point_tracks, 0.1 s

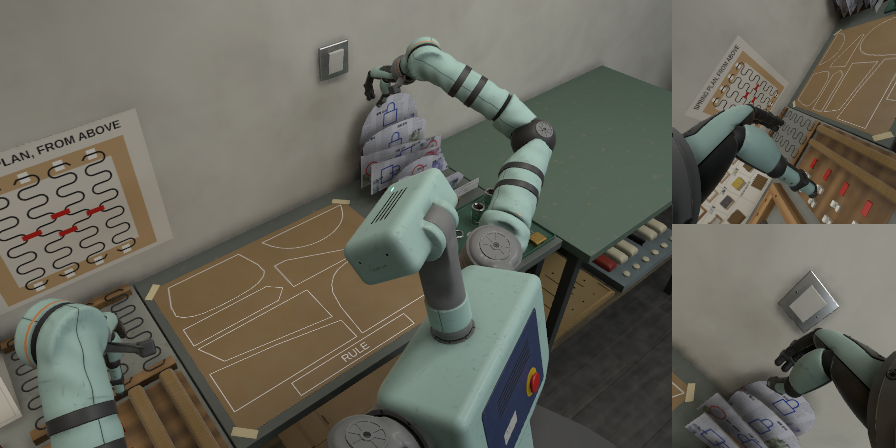R 95 -305 1385, -14 61 78, -63 -66 40, 18, tips 13 24 104, 18 54 105, 4 55 105. L -308 193 801, 3 76 65, 30 62 -73, 81, tips 13 10 103, 18 -89 104, 3 -90 105. Base. Camera 1800, -3 -76 -65
0: (384.3, 57.2, 1.292)
1: (378.9, 102.8, 1.378)
2: (368.8, 94.0, 1.393)
3: (0.013, 0.024, 0.104)
4: (0.018, 0.054, 0.105)
5: (0.004, 0.055, 0.105)
10: (91.7, 303.0, 0.723)
11: (118.6, 388.8, 0.765)
12: (117.2, 332.3, 0.838)
13: (0.013, 0.010, 0.103)
14: (0.018, -0.089, 0.104)
15: (0.003, -0.090, 0.105)
base: (0.000, 0.000, 0.000)

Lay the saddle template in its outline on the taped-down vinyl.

0: (389.1, 51.3, 1.339)
1: (382.7, 94.4, 1.429)
2: (373.5, 85.1, 1.443)
3: (0.013, 0.024, 0.105)
4: (0.018, 0.055, 0.106)
10: (91.9, 302.9, 0.723)
11: (118.7, 388.8, 0.764)
12: (117.3, 332.3, 0.838)
